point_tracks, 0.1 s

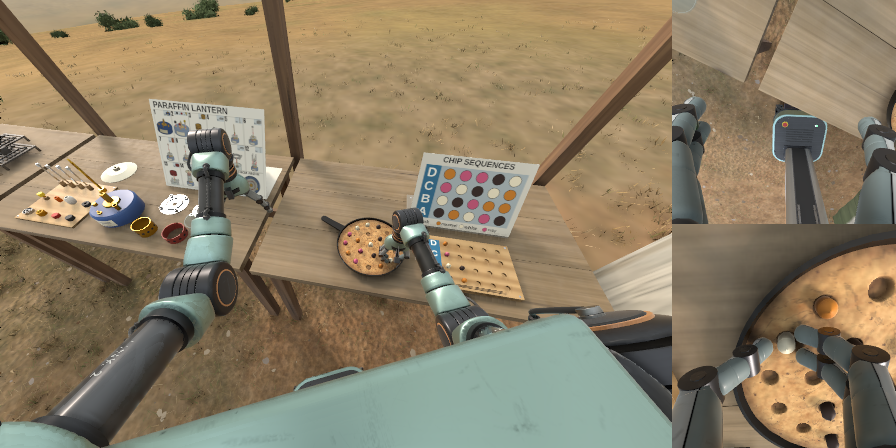R 211 132 850, 0 61 79, -98 -15 11, 19, tips 0 -18 146, 12 17 146, -12 18 147. L -282 -34 690, 0 61 79, 97 -19 14, 126, tips 0 75 145, 12 -74 147, -12 -74 147. Base. Camera 793, 0 -61 -79
0: (397.6, 240.4, 0.755)
1: (395.7, 258.5, 0.848)
2: (385.4, 256.9, 0.852)
3: (0.000, -0.018, 0.146)
4: (0.012, 0.017, 0.146)
5: (-0.012, 0.018, 0.147)
10: (228.8, 182.7, 0.595)
11: (267.5, 207.9, 0.700)
12: (218.5, 216.4, 0.679)
13: (0.000, 0.075, 0.145)
14: (0.012, -0.074, 0.147)
15: (-0.012, -0.074, 0.147)
base: (0.000, 0.000, 0.000)

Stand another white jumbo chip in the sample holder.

0: (397.7, 240.5, 0.755)
1: (395.0, 258.5, 0.849)
2: (386.3, 257.0, 0.852)
3: (0.000, -0.013, 0.146)
4: (0.012, 0.014, 0.147)
5: (-0.012, 0.013, 0.147)
10: (229.0, 182.6, 0.595)
11: (267.6, 207.9, 0.700)
12: (218.7, 216.3, 0.679)
base: (0.000, 0.000, 0.001)
